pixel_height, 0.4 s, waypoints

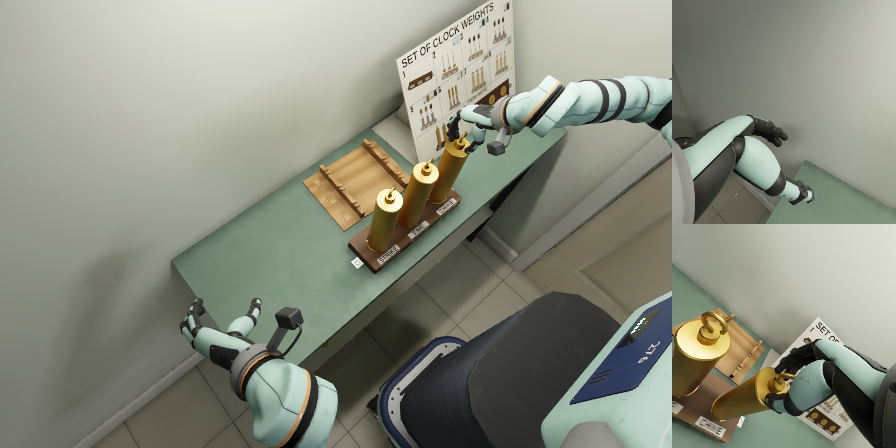R 267 622 507, -1 100 -1, -54 0 84, 27, tips 12 20 104, 20 59 105, 5 60 105. L -142 544 146, -7 64 76, 100 0 9, 66, tips 13 0 105, 20 -79 106, 5 -79 105. Base. Camera 866, 2 89 46, 100 -2 0

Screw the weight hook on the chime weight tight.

R461139253464484540503t501498500i500502500m500501500 L227305322500500500499t500500500i500500500m500500500 B500500500
